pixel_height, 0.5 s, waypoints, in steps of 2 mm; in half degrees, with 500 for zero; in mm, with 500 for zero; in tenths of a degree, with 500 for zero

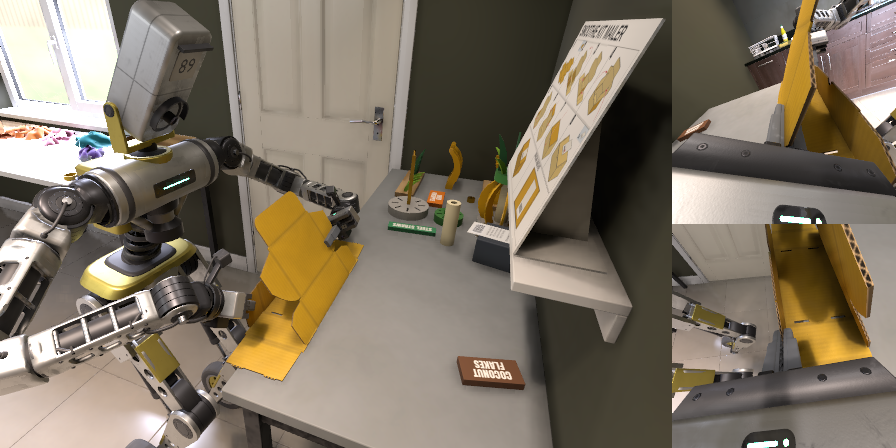R -177 533 629, 36 63 69, 93 -17 -34, 2. L -15 497 833, -30 7 -95, -78 56 29, 2. Base. Camera 1407, 1 47 88, 100 -2 0

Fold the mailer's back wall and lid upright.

R245306434494500485498 L350240463526498569498 B500500500
